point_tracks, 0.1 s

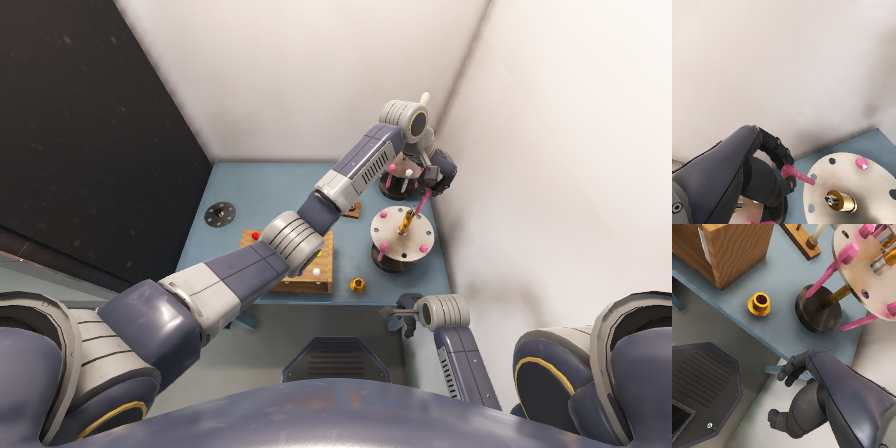R 190 276 677, -1 83 56, 0 -56 83, 41, tips 15 19 124, 24 75 126, 7 74 125, -10 40 66, -22 39 60. L 238 -86 629, 0 52 85, -98 16 -10, 13, tips 15 -32 124, 24 -59 126, 6 -61 126, -10 -43 56, -22 -42 51. Base. Head 0 59. Camera 785, 0 -52 -86
0: (412.0, 294.3, 0.609)
1: (406.7, 333.6, 0.652)
2: (401.7, 313.8, 0.702)
3: (0.015, 0.019, 0.124)
4: (0.024, 0.075, 0.126)
5: (0.007, 0.074, 0.125)
6: (-0.010, 0.040, 0.066)
7: (-0.022, 0.039, 0.060)
10: (445.8, 153.9, 0.527)
11: (421.7, 190.5, 0.627)
12: (434.0, 188.6, 0.631)
13: (0.015, -0.032, 0.124)
14: (0.024, -0.059, 0.126)
15: (0.006, -0.061, 0.126)
16: (-0.010, -0.043, 0.056)
17: (-0.022, -0.042, 0.051)
base: (0.000, 0.000, 0.000)
head: (0.000, 1.028)

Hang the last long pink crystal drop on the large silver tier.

0: (411.9, 294.4, 0.609)
1: (406.6, 333.7, 0.651)
2: (401.6, 313.8, 0.702)
3: (0.015, 0.018, 0.124)
6: (-0.010, 0.040, 0.065)
7: (-0.021, 0.039, 0.059)
10: (449.3, 155.3, 0.536)
11: (427.6, 190.6, 0.638)
12: (435.0, 189.4, 0.640)
13: (0.017, -0.044, 0.121)
14: (0.023, -0.053, 0.124)
15: (0.006, -0.056, 0.124)
16: (-0.010, -0.042, 0.056)
17: (-0.021, -0.042, 0.051)
